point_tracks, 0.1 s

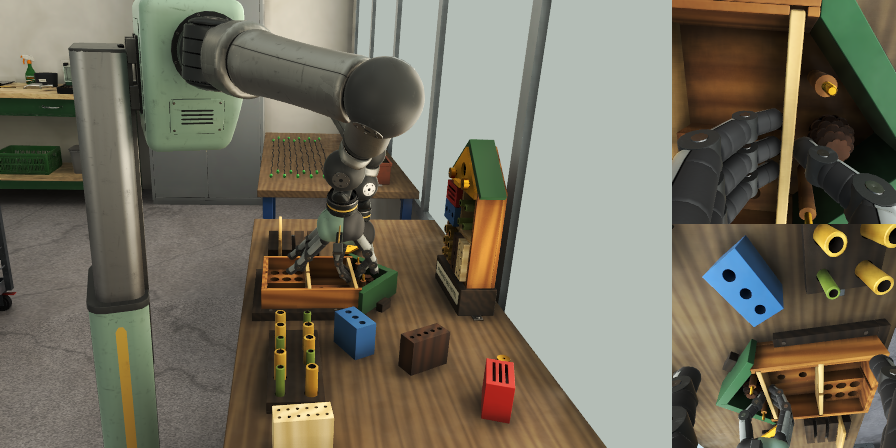R 4 86 1187, -5 79 61, -100 -3 -4, 126, tips 0 -75 145, 23 95 135, 0 74 147, -23 95 135. L 38 121 1438, -10 92 39, 99 6 10, 7, tips 0 15 145, 23 -10 147, 0 -10 147, -23 -9 147. Base. Camera 659, 4 -94 -33
0: (340.1, 218.6, 1.114)
1: (372.3, 266.0, 1.189)
2: (301.5, 263.8, 1.184)
3: (0.000, -0.075, 0.145)
4: (0.023, 0.095, 0.135)
5: (0.000, 0.074, 0.147)
6: (-0.023, 0.095, 0.135)
10: (355.6, 227.4, 1.391)
11: (355.8, 271.5, 1.439)
12: (344.9, 271.0, 1.437)
13: (0.000, 0.015, 0.145)
14: (0.023, -0.010, 0.147)
15: (0.000, -0.010, 0.147)
16: (-0.023, -0.009, 0.147)
base: (0.000, 0.000, 0.000)

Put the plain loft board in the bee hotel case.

0: (340.0, 218.5, 1.114)
1: (372.3, 265.9, 1.189)
2: (301.5, 263.8, 1.184)
4: (0.023, 0.099, 0.132)
6: (-0.023, 0.099, 0.132)
10: (355.6, 227.0, 1.391)
11: (357.1, 271.2, 1.440)
12: (343.6, 270.5, 1.436)
13: (0.000, 0.019, 0.145)
14: (0.023, -0.015, 0.147)
15: (0.000, -0.015, 0.147)
16: (-0.023, -0.015, 0.147)
